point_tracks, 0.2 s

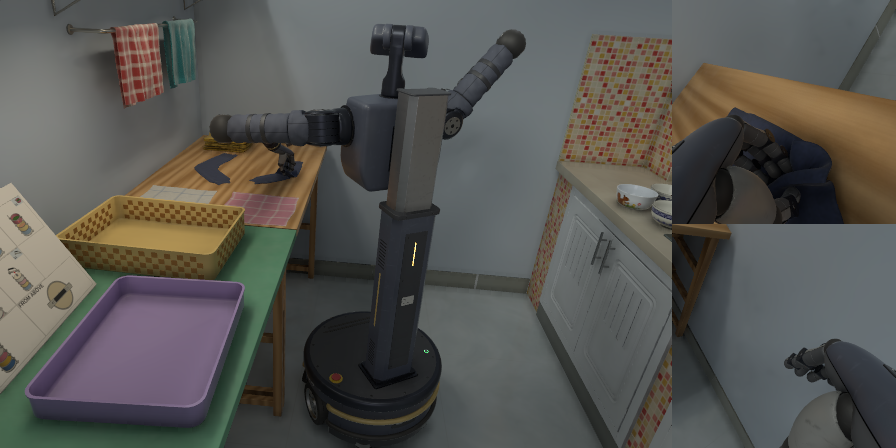R 448 -411 2030, -6 90 43, -42 -41 81, 96, tips 15 -12 123, 21 106 124, 4 106 125, -13 107 122, -28 104 102. L -209 -213 1965, -4 89 45, -57 34 -74, 17, tips 16 -37 121, 21 -67 124, 4 -71 124, -12 -70 122, -28 -72 109. Base. Camera 679, 5 -90 -43
0: (443.3, 99.4, 1.978)
1: (447.2, 131.1, 1.983)
2: (431.1, 124.4, 2.077)
3: (0.015, -0.012, 0.123)
4: (0.021, 0.106, 0.124)
5: (0.004, 0.106, 0.125)
6: (-0.013, 0.107, 0.122)
7: (-0.028, 0.104, 0.102)
10: (284.9, 144.0, 1.912)
11: (282.1, 173.0, 1.951)
12: (287.8, 170.7, 1.979)
13: (0.016, -0.037, 0.121)
14: (0.021, -0.067, 0.124)
15: (0.004, -0.071, 0.124)
16: (-0.012, -0.070, 0.122)
17: (-0.028, -0.072, 0.109)
base: (0.000, 0.000, 0.000)

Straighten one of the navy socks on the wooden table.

0: (443.1, 99.4, 1.979)
1: (447.1, 131.1, 1.983)
2: (431.0, 124.4, 2.077)
10: (284.6, 144.8, 1.913)
11: (282.0, 173.7, 1.953)
12: (287.2, 171.7, 1.978)
13: (0.016, -0.040, 0.121)
14: (0.021, -0.063, 0.124)
15: (0.004, -0.067, 0.124)
16: (-0.012, -0.066, 0.122)
17: (-0.028, -0.068, 0.109)
